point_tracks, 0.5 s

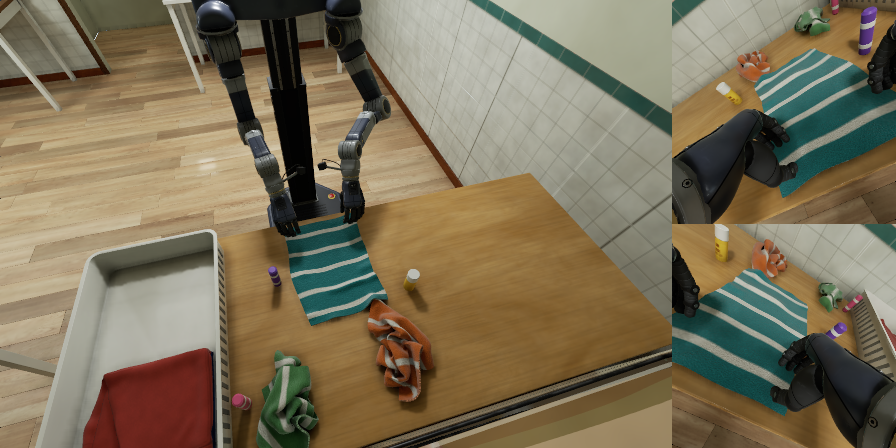R -146 7 1081, 18 55 81, 26 77 -58, 34, tips 15 22 124, 21 71 125, 4 71 125, -12 72 122, -27 73 110. L 31 -33 1108, -16 62 77, -26 -77 58, 34, tips 15 -22 124, 21 -71 126, 4 -71 125, -12 -71 122, -28 -73 109. Base. Camera 1733, -1 -59 -80
0: (284.2, 205.1, 0.984)
1: (293.3, 219.3, 1.097)
2: (295.9, 230.9, 1.066)
3: (0.015, 0.022, 0.124)
4: (0.021, 0.071, 0.125)
5: (0.004, 0.071, 0.125)
6: (-0.012, 0.072, 0.122)
7: (-0.027, 0.073, 0.110)
10: (349.7, 191.3, 1.016)
11: (341.4, 208.7, 1.123)
12: (345.4, 219.7, 1.092)
13: (0.015, -0.022, 0.124)
14: (0.021, -0.071, 0.126)
15: (0.004, -0.071, 0.125)
16: (-0.012, -0.071, 0.122)
17: (-0.028, -0.073, 0.109)
base: (0.000, 0.000, 0.000)

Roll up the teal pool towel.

0: (287.9, 212.3, 1.015)
1: (296.4, 225.4, 1.129)
2: (299.0, 236.8, 1.097)
3: (0.015, 0.023, 0.124)
4: (0.022, 0.072, 0.126)
5: (0.004, 0.070, 0.125)
7: (-0.028, 0.073, 0.110)
10: (349.0, 198.6, 1.048)
11: (341.0, 214.8, 1.156)
12: (345.0, 225.7, 1.125)
13: (0.015, -0.021, 0.125)
15: (0.004, -0.072, 0.125)
16: (-0.012, -0.072, 0.122)
